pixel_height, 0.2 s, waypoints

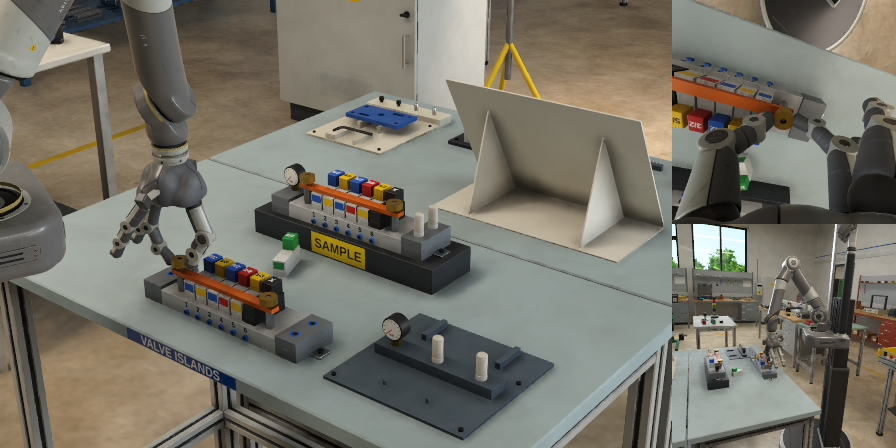R -286 840 1712, 0 100 0, -90 0 44, 21, tips 0 -24 175, 30 108 170, 0 20 177, -30 109 169. Base. Camera 938, -1 42 91, 100 2 0

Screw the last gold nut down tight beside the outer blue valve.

R178254098500596500486t500521492i500492505m500469485r500495503 B500500500
